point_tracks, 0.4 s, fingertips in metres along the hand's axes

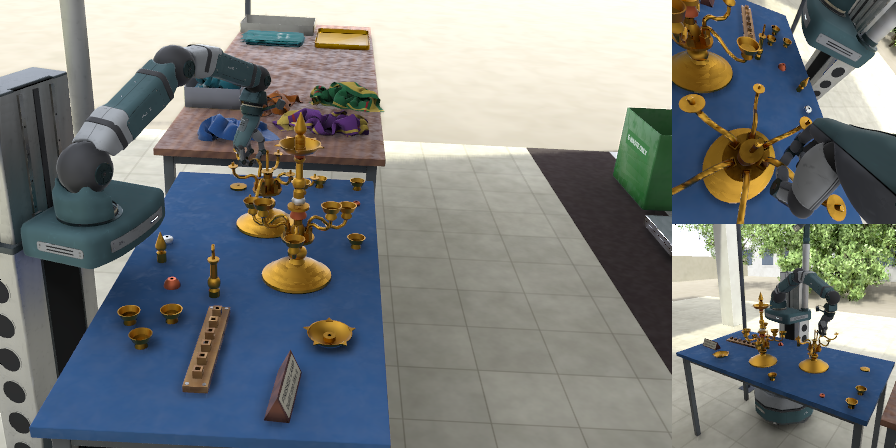R -227 -175 2127, 30 77 56, -69 58 -43, 0, tips 17 37 105, 19 54 108, 6 45 63. Base. Camera 931, 4 -91 -42
0: (240.2, 126.4, 2.060)
1: (258.3, 160.0, 2.132)
2: (253.1, 163.9, 2.123)
3 thumb: (0.017, 0.037, 0.105)
4 index: (0.019, 0.054, 0.108)
5 middle: (0.006, 0.045, 0.063)
base: (0.000, 0.000, 0.000)

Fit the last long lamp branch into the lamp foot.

0: (241.6, 130.2, 2.063)
1: (259.3, 163.6, 2.135)
2: (254.1, 167.4, 2.126)
3 thumb: (0.020, 0.050, 0.099)
4 index: (0.022, 0.039, 0.096)
